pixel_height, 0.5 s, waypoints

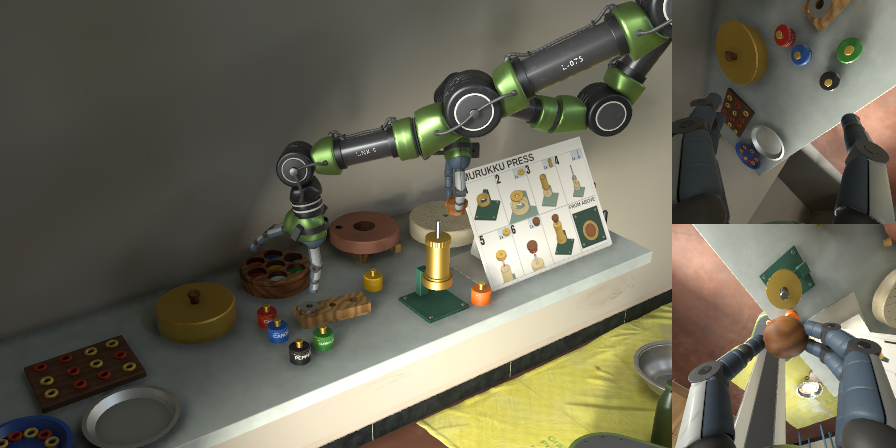R 239 779 1639, 1 100 0, -2 0 100, 40, tips 0 -28 144, 12 29 146, -12 29 147. L -135 821 1447, -42 88 23, 77 48 -42, 126, tips 0 75 145, 12 -74 147, -12 -74 147. Base. Camera 1061, -2 45 89, 100 4 0

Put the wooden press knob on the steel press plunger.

R442202274503500499485t500529489i500474492m500473491 L285264240 B500500500
